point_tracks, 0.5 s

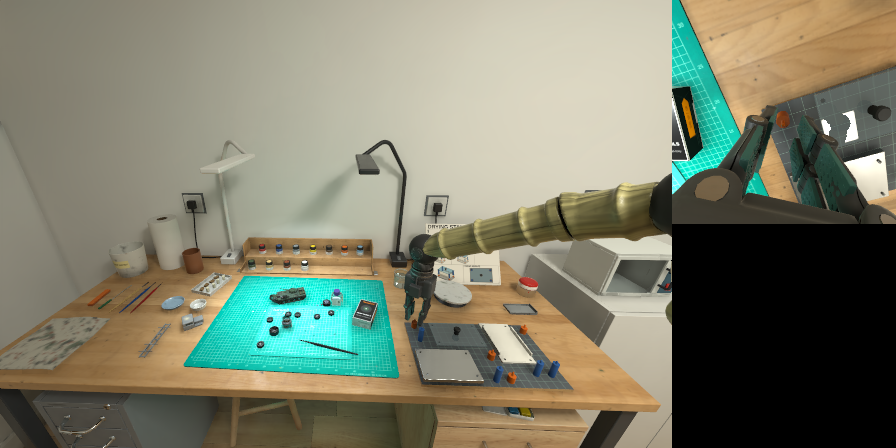R 254 286 831, 1 93 37, 80 22 -56, 28. Base. Camera 645, 0 -93 -38
0: (419.3, 280.9, 0.787)
1: (407.9, 309.9, 0.845)
2: (422.6, 316.1, 0.818)
base: (0.000, 0.000, 0.000)

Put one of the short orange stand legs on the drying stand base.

0: (417.5, 289.1, 0.802)
1: (406.5, 317.0, 0.860)
2: (420.8, 323.3, 0.833)
